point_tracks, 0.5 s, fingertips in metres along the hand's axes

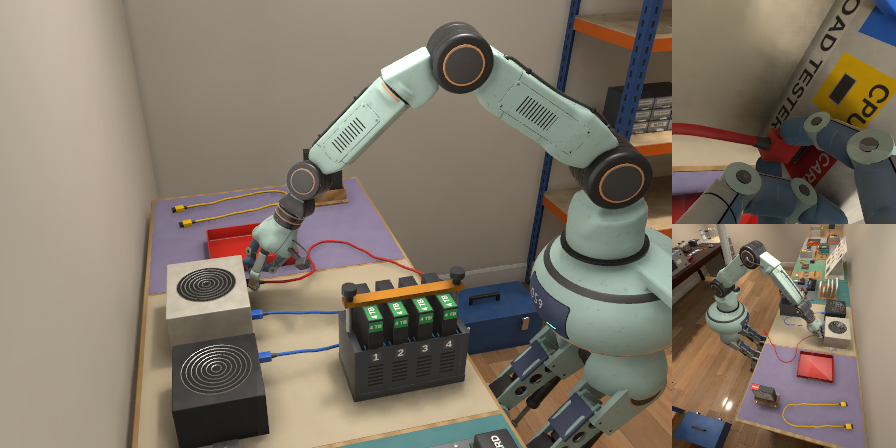R -172 114 1223, -49 80 35, -85 -34 -40, 24, tips 0 28 102, 19 -5 142, -11 -6 140. Base. Camera 757, -2 -87 -49
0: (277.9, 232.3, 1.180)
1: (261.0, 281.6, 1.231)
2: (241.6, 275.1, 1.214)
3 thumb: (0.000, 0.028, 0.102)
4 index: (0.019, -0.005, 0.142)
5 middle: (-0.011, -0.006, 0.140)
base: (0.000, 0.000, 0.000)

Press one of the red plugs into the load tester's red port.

0: (276.3, 230.9, 1.185)
1: (256.2, 279.0, 1.234)
2: (243.5, 274.7, 1.222)
4 index: (-0.004, -0.003, 0.134)
5 middle: (0.011, -0.005, 0.127)
